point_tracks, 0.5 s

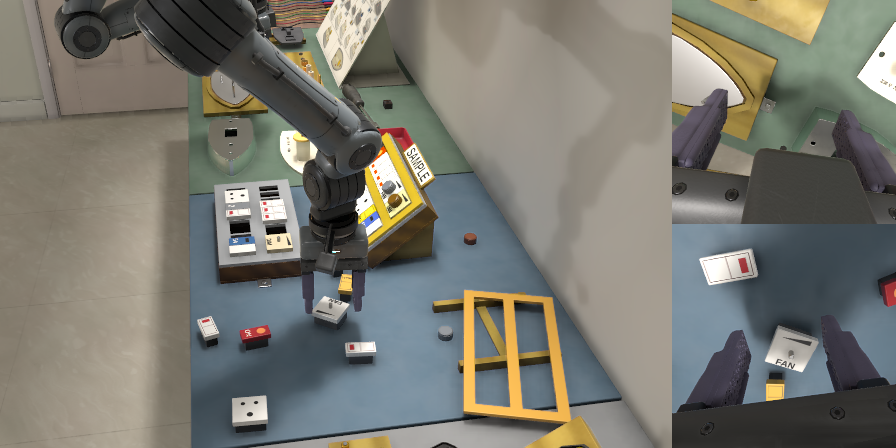R -4 115 1156, -1 84 54, -100 4 -7, 62. L -175 -379 1776, 6 75 66, 35 60 -71, 94. Base. Camera 789, 0 -84 -54
0: (332.5, 233.1, 1.091)
1: (359.1, 298.8, 1.159)
2: (304.7, 301.1, 1.153)
10: (252.0, 10.0, 1.697)
11: (266.1, 69.7, 1.736)
12: (252.2, 47.5, 1.817)
base: (0.000, 0.000, 0.000)

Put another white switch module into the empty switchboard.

0: (360.6, 258.4, 1.055)
1: (386.9, 324.7, 1.122)
2: (330.8, 326.8, 1.117)
10: (252.0, 10.0, 1.697)
11: (266.2, 69.7, 1.736)
12: (252.2, 47.5, 1.817)
